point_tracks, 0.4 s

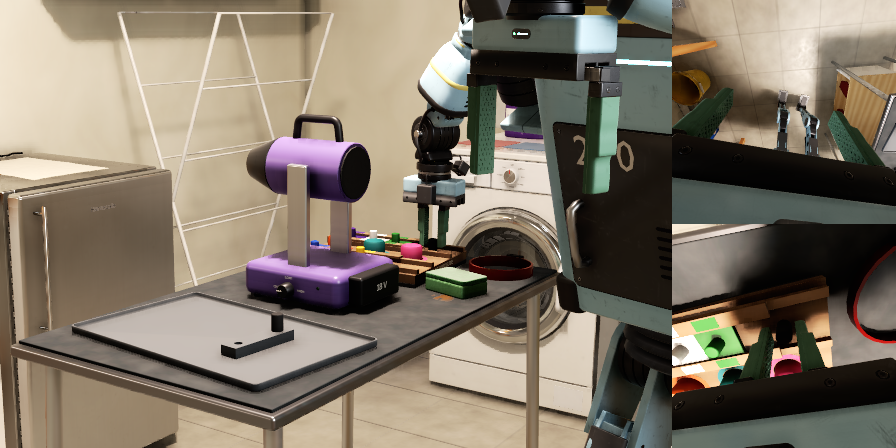R 188 31 2038, -1 98 20, 86 11 -49, 27. L 161 -45 847, -1 98 20, -61 -16 78, 110. Base. Camera 483, 0 -98 -20
0: (433.4, 177.7, 2.014)
1: (420.9, 237.5, 2.049)
2: (442.8, 240.3, 2.026)
10: (542.0, 15.1, 0.823)
11: (477.3, 158.0, 0.897)
12: (600.2, 177.2, 0.796)
base: (0.000, 0.000, 0.000)

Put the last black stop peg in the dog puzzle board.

0: (434.9, 157.6, 1.984)
1: (422.5, 218.8, 2.019)
2: (444.8, 221.2, 1.996)
10: (542.2, 15.1, 0.823)
11: (477.4, 157.9, 0.897)
12: (600.3, 177.3, 0.796)
